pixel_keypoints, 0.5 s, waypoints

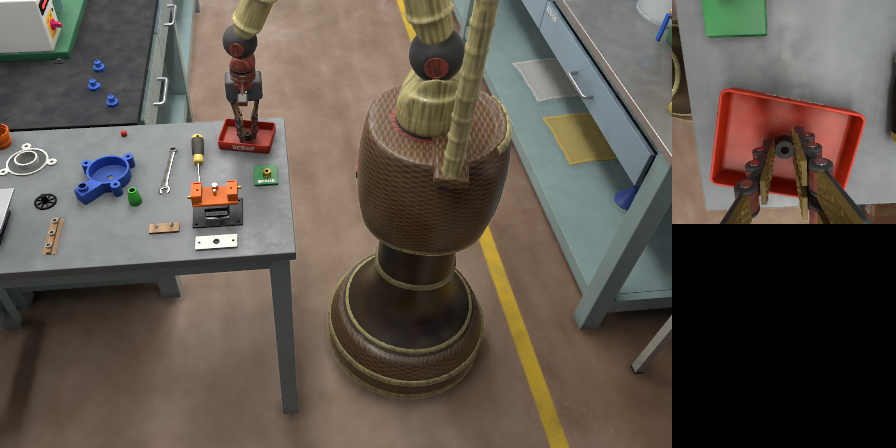R -238 -248 1704, -4 67 74, -99 6 -11, 18. Base. Camera 1974, 2 -67 -74

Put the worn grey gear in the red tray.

R408309501422363502402364501 B500500500
